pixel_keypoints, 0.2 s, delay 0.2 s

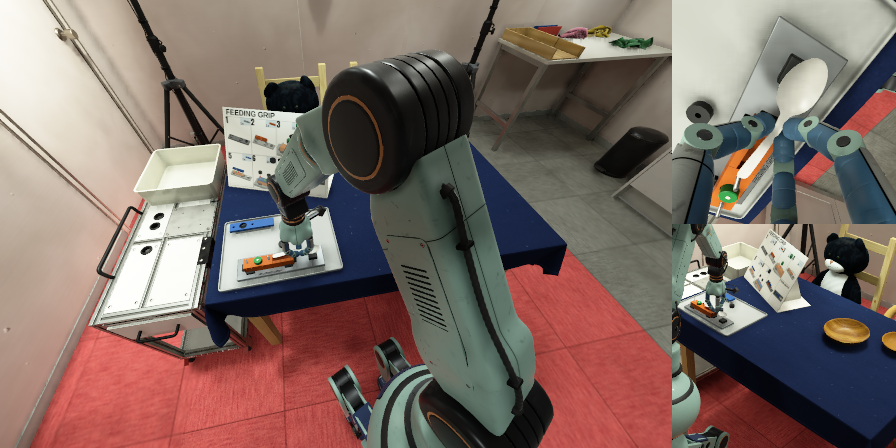R -111 82 715, -2 65 76, 20 74 -64, 6, tips 0 -17 147, 6 4 147, -7 4 147. Camera 678, 0 -63 -78

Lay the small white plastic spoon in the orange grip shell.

R459503509463538505463544513t500501499i497499499m502499499
